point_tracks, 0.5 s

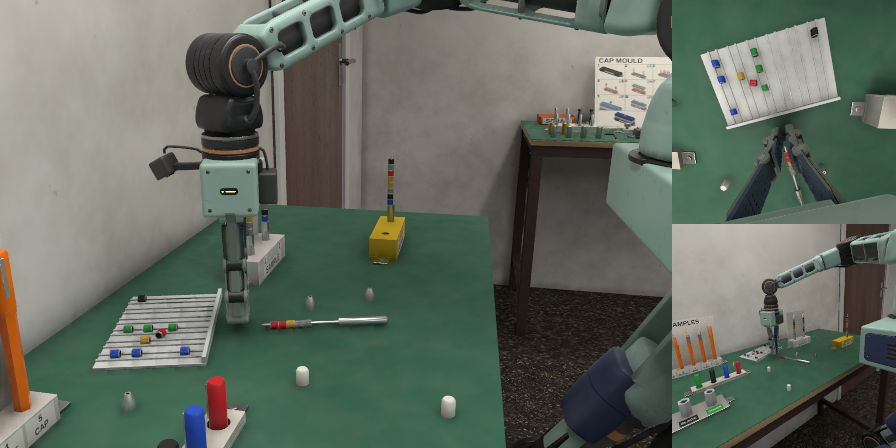R -118 96 746, 0 95 30, -9 -30 95, 8. Base. Camera 340, 0 -96 -29
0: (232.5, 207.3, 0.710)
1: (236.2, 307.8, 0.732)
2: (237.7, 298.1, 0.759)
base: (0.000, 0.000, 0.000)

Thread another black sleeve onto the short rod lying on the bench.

0: (235.5, 213.1, 0.706)
1: (239.7, 312.7, 0.732)
2: (240.8, 305.5, 0.751)
